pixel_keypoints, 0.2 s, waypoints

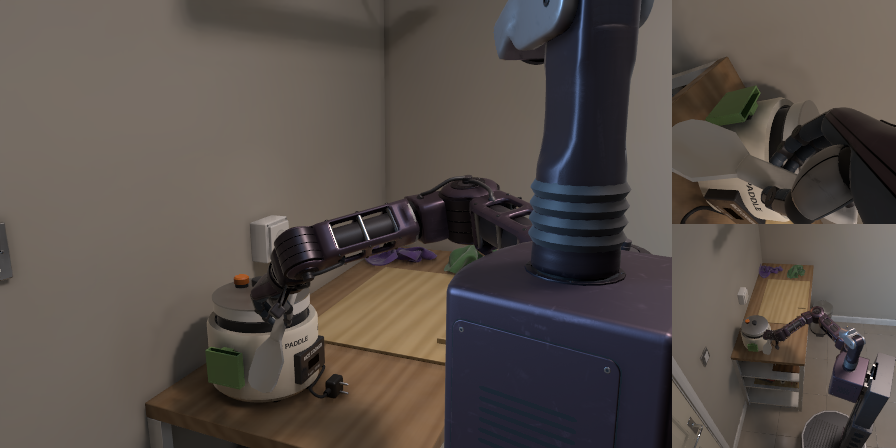R -94 164 991, 26 73 63, -83 -16 53, 16, tips 13 26 104, 20 56 105, 5 55 105, -9 36 47, -18 35 43. Base. Camera 588, -3 -97 -22

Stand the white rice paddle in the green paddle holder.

R392556482432606506421604496t502525489i498488496m499486494r500500500l500500500 B500501500
